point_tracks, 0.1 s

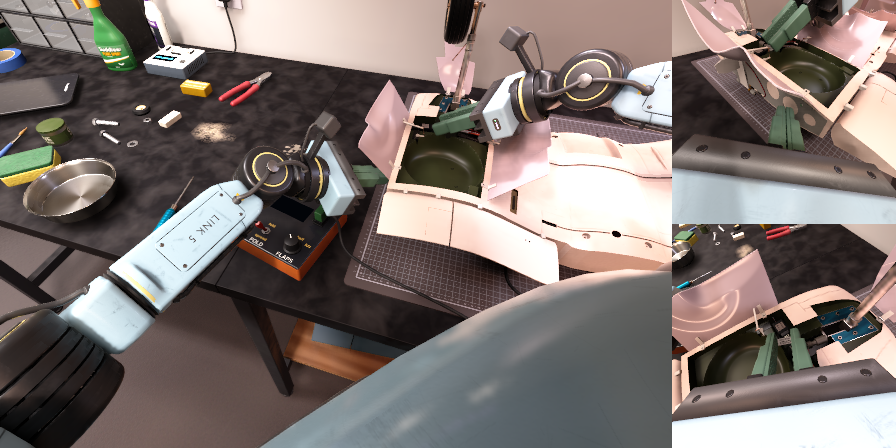R 186 -172 577, -64 3 76, 56 -66 50, 19. L 75 -80 561, 84 -10 54, 38 81 -45, 0. Camera 1324, 0 -64 -77
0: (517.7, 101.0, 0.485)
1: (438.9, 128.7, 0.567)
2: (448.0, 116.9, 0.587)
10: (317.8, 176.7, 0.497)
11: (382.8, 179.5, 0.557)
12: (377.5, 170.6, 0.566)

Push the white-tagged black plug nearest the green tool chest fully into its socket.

0: (512.4, 101.2, 0.488)
1: (435.3, 126.6, 0.571)
2: (442.1, 117.7, 0.586)
10: (321.0, 176.5, 0.496)
11: (386.8, 180.5, 0.554)
12: (380.1, 169.4, 0.566)
